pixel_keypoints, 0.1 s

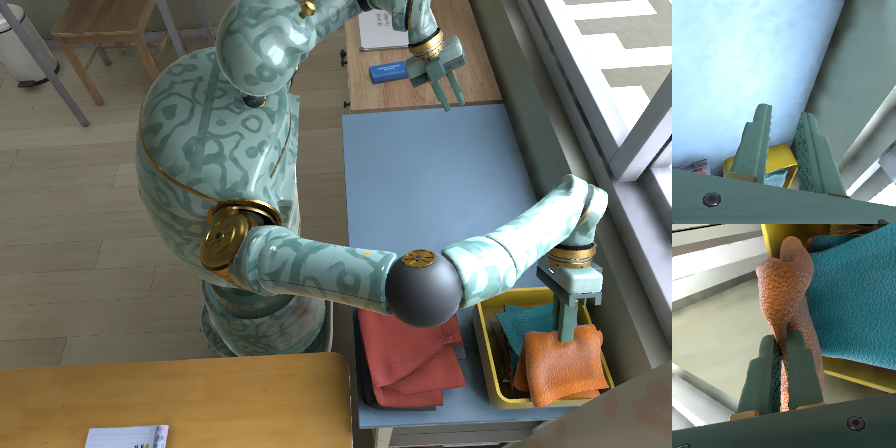R 363 172 733, 8 95 29, -1 -29 96, 7. L 248 -258 970, 51 70 51, 85 -29 -44, 20. Base. Camera 1695, -6 -55 -83

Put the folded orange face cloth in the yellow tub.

R729553501726661506720651500 L592242500 B500500500
